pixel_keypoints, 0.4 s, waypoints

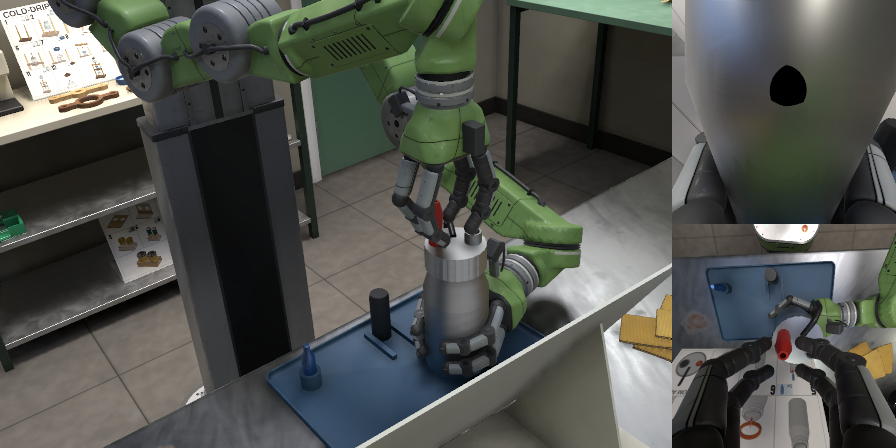R 125 -1 804, 9 86 50, 83 -35 45, 25, tips 19 -21 146, 18 20 147, -18 21 147, -18 -20 146. L 124 156 883, -72 51 -47, -66 -33 67, 31, tips 18 26 143, 18 -21 144, -18 -21 143, -18 22 143. Base. Camera 638, -9 -86 -50

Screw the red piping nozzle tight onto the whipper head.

R613344515615502504613475522t500500500i500500500m500500500r500500500 L656605500587675494608694506t500475490i501521496m502530488r502470489 B500500500
